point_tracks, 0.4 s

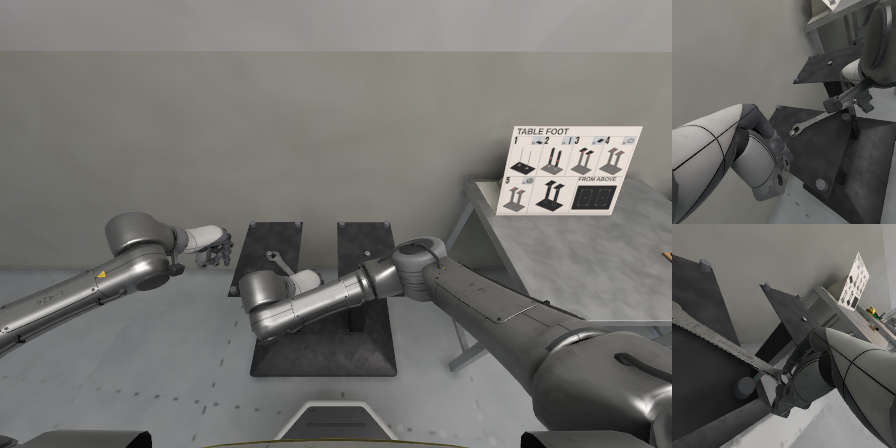R -81 209 740, 5 64 77, 77 -51 38, 8, tips 17 34 122, 18 68 123, 7 48 68, -11 47 60. L -298 101 668, 0 67 75, -57 61 -55, 0, tips 22 -47 87, 19 -51 134, 6 -47 80, -11 -43 72. Base. Head 0 48. Camera 1403, 0 -67 -74
0: (301.9, 273.8, 0.648)
1: (304.0, 296.1, 0.734)
2: (311.6, 290.3, 0.745)
3: (0.017, 0.034, 0.122)
4: (0.018, 0.068, 0.123)
5: (0.007, 0.048, 0.068)
6: (-0.011, 0.047, 0.060)
10: (207.2, 232.1, 0.579)
11: (221.3, 263.1, 0.663)
12: (227.3, 258.0, 0.674)
13: (0.022, -0.047, 0.087)
14: (0.019, -0.051, 0.134)
15: (0.006, -0.047, 0.080)
16: (-0.011, -0.043, 0.072)
base: (0.000, 0.000, 0.000)
head: (0.001, 0.837)

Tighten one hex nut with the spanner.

0: (319.2, 263.8, 0.666)
1: (320.5, 286.0, 0.754)
2: (324.7, 281.1, 0.764)
3: (0.019, 0.052, 0.115)
4: (0.021, 0.050, 0.114)
10: (207.1, 232.0, 0.579)
11: (221.2, 263.1, 0.663)
12: (227.3, 258.0, 0.674)
13: (0.022, -0.047, 0.086)
14: (0.018, -0.051, 0.135)
15: (0.007, -0.047, 0.081)
16: (-0.011, -0.043, 0.073)
head: (-0.001, 0.836)
